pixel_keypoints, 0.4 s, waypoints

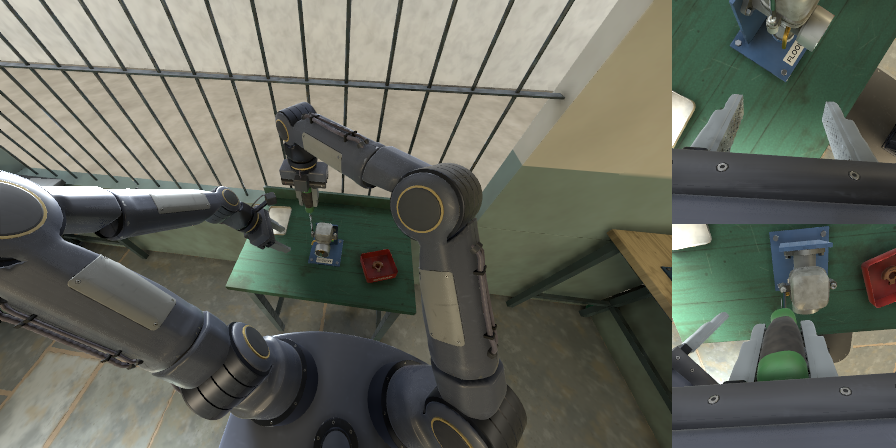R -77 -65 630, 0 62 79, 99 10 -8, 29. L -163 45 688, 47 40 79, 35 74 -58, 70. Base. Head 9 52. Camera 1535, 0 -61 -79

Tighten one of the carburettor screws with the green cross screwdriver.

R467412499466470482476458517 L417497500 B500500500
